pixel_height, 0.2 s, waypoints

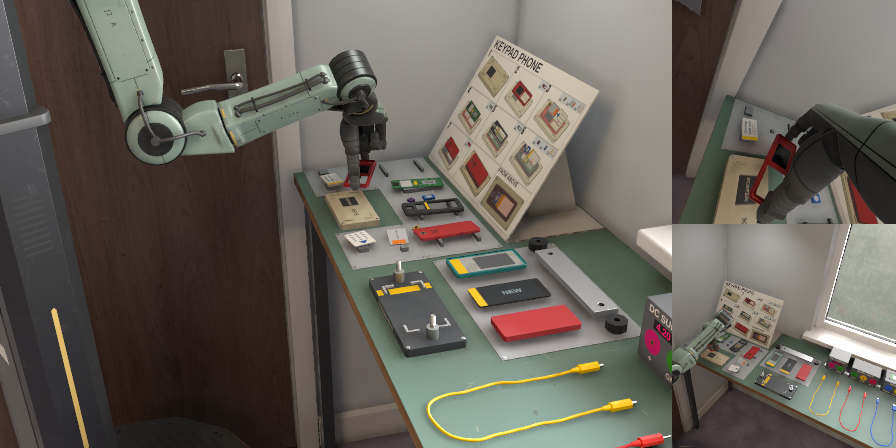R 25 598 1430, 3 100 4, 20 -5 98, 75, tips 18 -10 148, 20 116 150, 8 53 80, -13 50 71. Camera 667, -2 45 89, 100 4 0

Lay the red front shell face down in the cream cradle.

R357170067497483501485t500505501i500496501m500500500r500500500
